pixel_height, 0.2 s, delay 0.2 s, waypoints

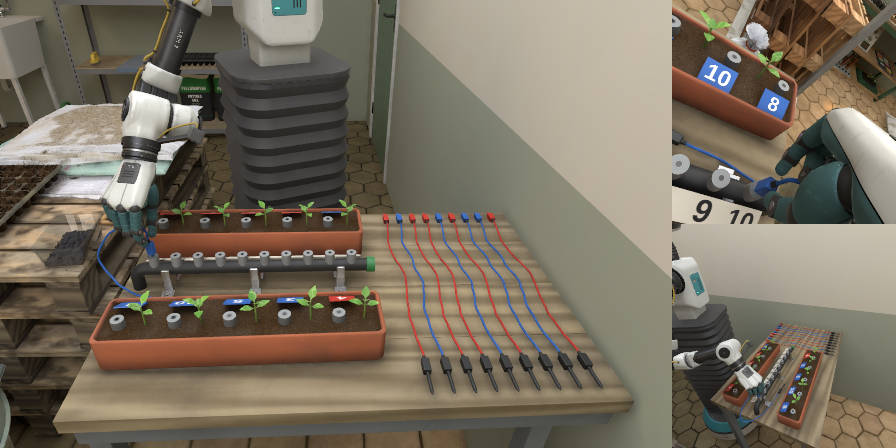R -342 466 689, 0 100 0, -15 0 -99, 7, tips 15 31 124, 16 63 125, 6 44 74, -10 40 66, -22 39 60. Base. Camera 586, 1 53 85, 100 -1 0

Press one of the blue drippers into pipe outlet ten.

R146235120500500501494t500504500i500496500m500500500r500500500l500500499 B500500500
